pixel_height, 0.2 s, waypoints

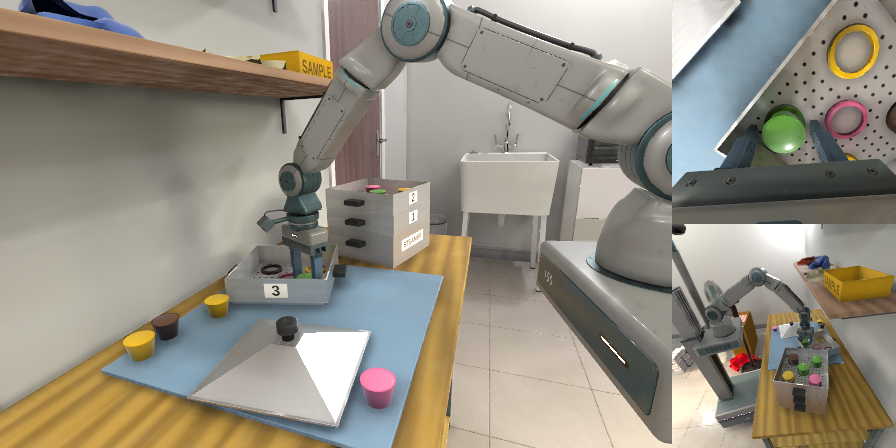R -78 333 758, 0 100 0, -64 1 77, 63. Camera 382, -1 27 96, 100 4 0

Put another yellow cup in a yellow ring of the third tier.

R305271065
